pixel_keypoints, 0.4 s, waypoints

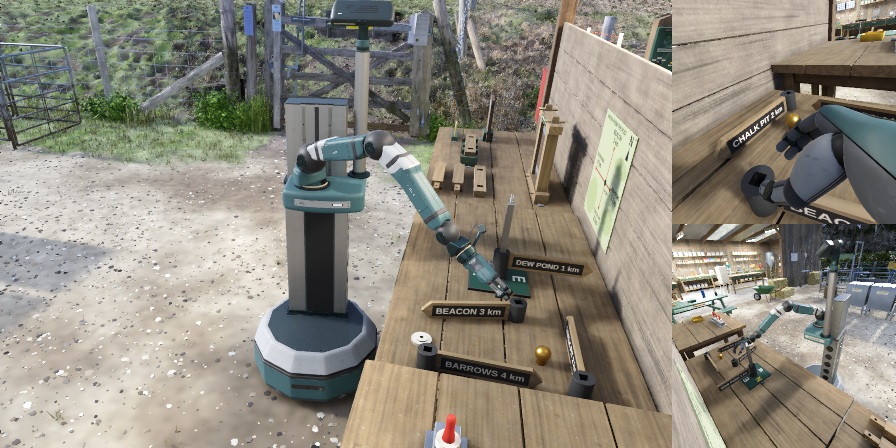R 506 192 1481, 75 59 30, 1 44 -90, 41, tips 15 19 124, 21 75 125, 4 75 125. Base. Camera 931, 1 -90 -44

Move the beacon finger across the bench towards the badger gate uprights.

R637598527659620528667640524t500500500i500500500m500500500 B500500500
